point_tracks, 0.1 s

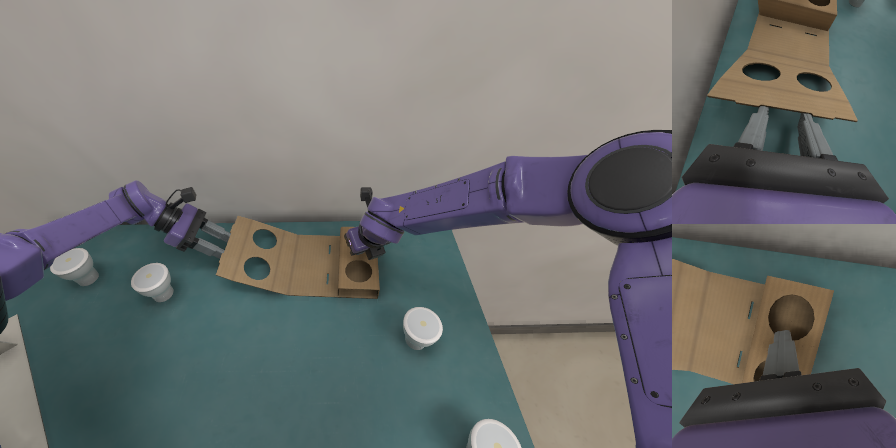R 57 59 741, -16 32 93, 93 -27 25, 0. L -275 53 740, 74 48 47, -4 73 -68, 42. Base. Camera 642, 0 -68 -73
0: (371.5, 232.9, 0.629)
1: (354.4, 248.1, 0.739)
2: (361.8, 245.8, 0.744)
10: (175.0, 221.2, 0.684)
11: (219.6, 254.7, 0.719)
12: (227.0, 234.9, 0.762)
base: (0.000, 0.000, 0.000)

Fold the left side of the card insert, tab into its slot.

0: (371.4, 235.0, 0.635)
1: (354.6, 250.3, 0.744)
2: (361.9, 248.0, 0.749)
10: (182.1, 216.3, 0.673)
11: (230.6, 246.3, 0.695)
12: (237.5, 226.4, 0.738)
